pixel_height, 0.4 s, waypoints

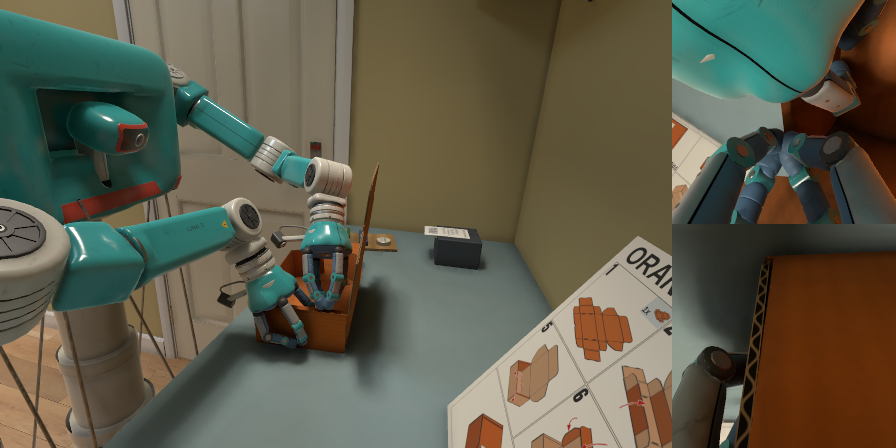R -54 354 485, 48 87 -11, 76 -35 55, 13, tips 0 -12 121, 15 0 120, 0 15 121, -11 0 121. L -10 283 482, 1 80 -60, -53 51 68, 0, tips 0 6 122, 6 0 125, 0 -8 124, -4 0 123. Base. Camera 373, 1 30 95, 100 -2 0

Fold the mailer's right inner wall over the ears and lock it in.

R297339013500499498498t500500500i501500500m500500499r500500500 L325311068503499501499t500495498i489500494m500512494r508500496 B500500500
